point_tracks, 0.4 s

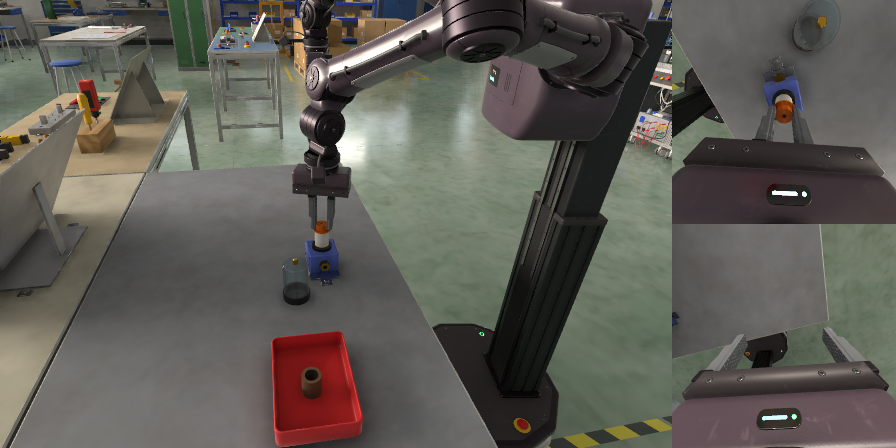R -57 -368 1165, -2 86 51, -2 -51 86, 110. L -30 -3 849, -2 86 51, -99 -9 11, 23. Camera 1400, 2 -86 -51
0: (314.8, 50.0, 1.104)
1: (314.5, 100.6, 1.109)
2: (315.6, 89.9, 1.221)
10: (321.2, 168.1, 0.789)
11: (310.8, 220.5, 0.851)
12: (331.0, 222.3, 0.847)

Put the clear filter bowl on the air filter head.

0: (315.0, 49.9, 1.104)
1: (314.7, 100.5, 1.109)
2: (315.8, 89.8, 1.221)
10: (321.5, 167.2, 0.788)
11: (299.4, 218.6, 0.854)
12: (343.4, 222.7, 0.843)
